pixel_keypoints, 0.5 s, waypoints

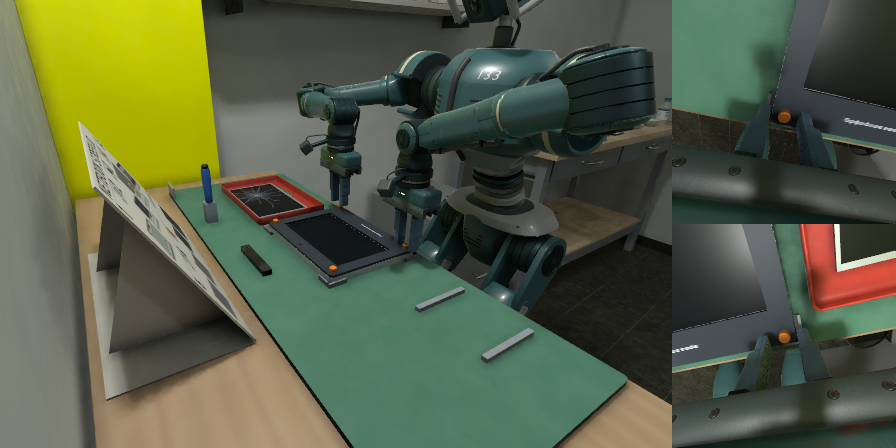R 8 -63 956, -2 91 41, -54 -36 76, 30. L 142 35 776, -2 91 41, -54 -35 76, 30. Base. Camera 392, 2 -91 -41

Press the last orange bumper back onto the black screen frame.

R504389500505462512500458488 L575440500 B500500500
